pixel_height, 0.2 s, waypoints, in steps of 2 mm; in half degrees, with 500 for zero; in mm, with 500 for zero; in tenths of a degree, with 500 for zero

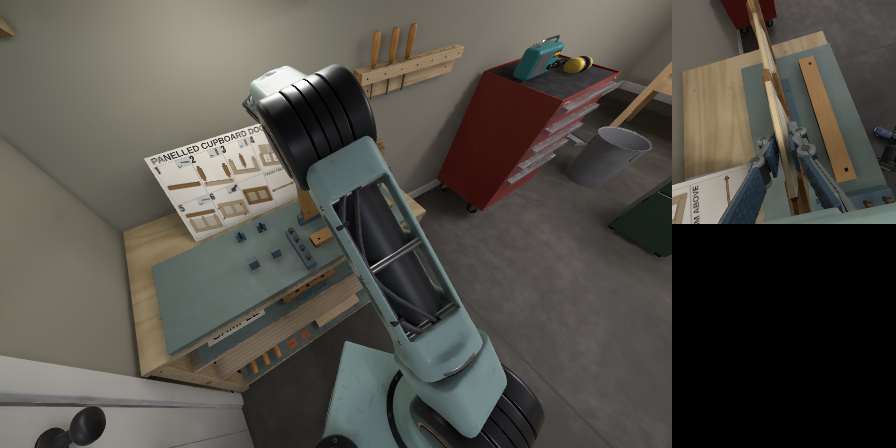R -39 489 592, 42 87 27, 55 -1 -84, 14. Base. Camera 1524, 0 79 62, 100 0 0

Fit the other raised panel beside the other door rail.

R323175509500500500486 B500500500
